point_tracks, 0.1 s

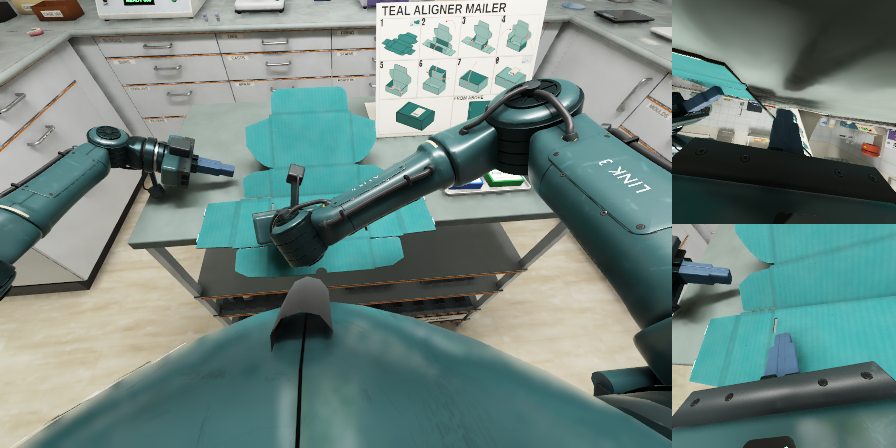R -113 -19 552, -32 -18 93, 94 -17 29, 0. L -242 -120 605, 87 12 47, -21 -78 59, 0. Base. Head -5 52. Camera 1320, 0 -62 -79
0: (289.1, 224.9, 0.440)
1: (275.0, 214.7, 0.549)
2: (284.8, 213.0, 0.555)
10: (164.6, 157.1, 0.548)
11: (227.3, 166.6, 0.610)
12: (227.1, 172.5, 0.599)
base: (0.000, 0.000, 0.000)
head: (-0.089, 0.907)

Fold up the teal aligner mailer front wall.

0: (290.9, 228.1, 0.449)
1: (277.3, 219.1, 0.559)
2: (286.8, 217.5, 0.564)
10: (183.9, 159.0, 0.563)
11: (243.2, 167.7, 0.625)
12: (243.4, 173.5, 0.613)
head: (-0.088, 0.906)
